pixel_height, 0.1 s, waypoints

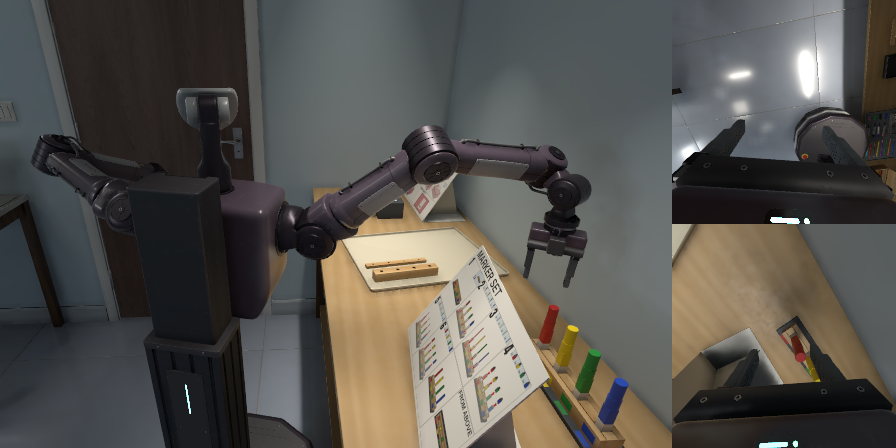R 499 495 824, 0 100 0, 90 0 -44, 73. L -574 703 1275, 0 100 0, 99 0 -17, 110. Base. Camera 706, 1 41 91, 100 -2 0

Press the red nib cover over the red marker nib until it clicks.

R535263222500500501537 L165252003500500500500 B501500500
